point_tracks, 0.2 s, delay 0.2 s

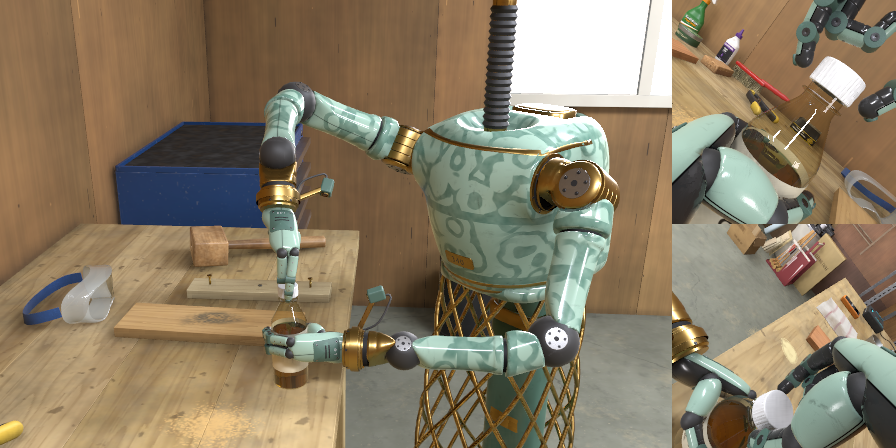R -70 93 1012, -1 94 34, 8 34 -94, 23, tips 13 15 104, 12 64 105, 5 36 56. L -93 164 1061, -70 -17 69, 71 -21 67, 13, tips 16 -23 101, 17 -53 101, 3 -44 101. Camera 581, 0 -94 -33
0: (286.2, 208.9, 0.972)
1: (287.2, 280.2, 1.032)
2: (287.5, 292.6, 0.992)
3: (0.013, 0.015, 0.104)
4: (0.012, 0.064, 0.105)
5: (0.005, 0.036, 0.056)
10: (328.7, 352.8, 0.979)
11: (282.6, 325.8, 1.072)
12: (266.3, 332.4, 1.050)
13: (0.016, -0.023, 0.101)
14: (0.017, -0.053, 0.101)
15: (0.003, -0.044, 0.101)

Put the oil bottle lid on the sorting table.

0: (285.5, 208.9, 0.971)
1: (297.6, 281.4, 1.028)
2: (277.5, 291.7, 0.994)
3: (0.013, 0.013, 0.104)
4: (0.012, 0.065, 0.105)
5: (0.005, 0.036, 0.061)
10: (329.1, 357.5, 0.981)
11: (279.9, 330.5, 1.070)
12: (269.9, 334.9, 1.056)
13: (0.018, -0.057, 0.086)
14: (0.017, -0.037, 0.097)
15: (0.004, -0.036, 0.098)
